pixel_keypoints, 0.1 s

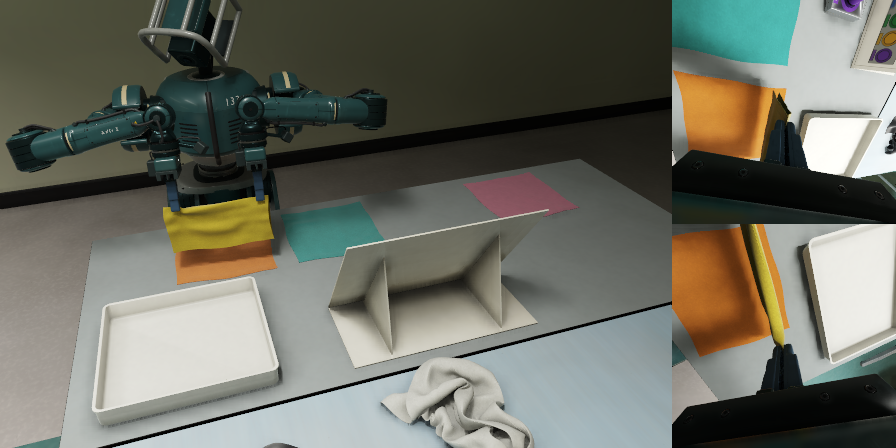R -381 -43 1264, 8 95 29, 20 28 -94, 2. L -185 -70 1295, 8 95 29, 19 27 -94, 2. Base. Camera 807, -2 -85 -53

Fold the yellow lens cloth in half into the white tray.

R331397500340470497339472503 L417383500424457503423455497 B503478499
